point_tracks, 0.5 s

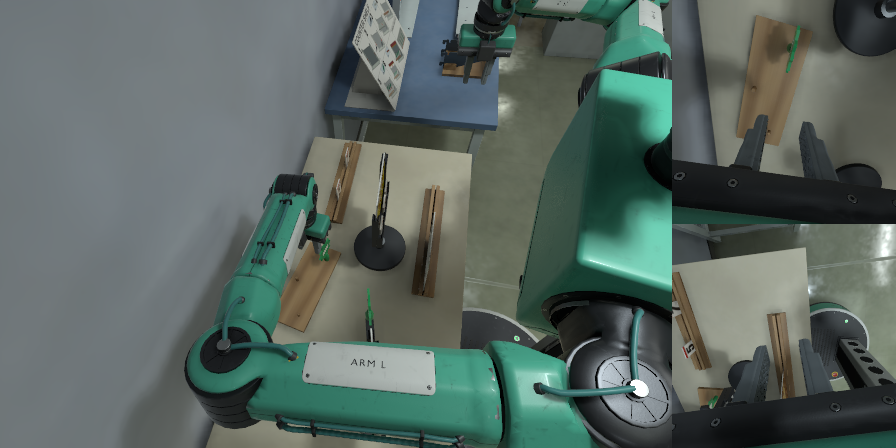R 332 -349 915, 8 50 86, 98 10 -15, 30. L -63 52 917, 8 54 84, 94 24 -24, 32. Base. Camera 996, -8 -53 -84
0: (487.6, 29.2, 0.812)
1: (463.3, 76.0, 0.918)
2: (485.1, 77.0, 0.911)
10: (300.8, 217.1, 0.816)
11: (318.7, 247.6, 0.911)
12: (298.4, 242.1, 0.923)
base: (0.000, 0.000, 0.000)

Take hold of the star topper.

0: (502.5, 17.9, 0.828)
1: (477.5, 66.4, 0.933)
2: (499.3, 67.1, 0.925)
10: (314.3, 212.5, 0.896)
11: (329.2, 241.4, 0.990)
12: (310.9, 235.2, 1.004)
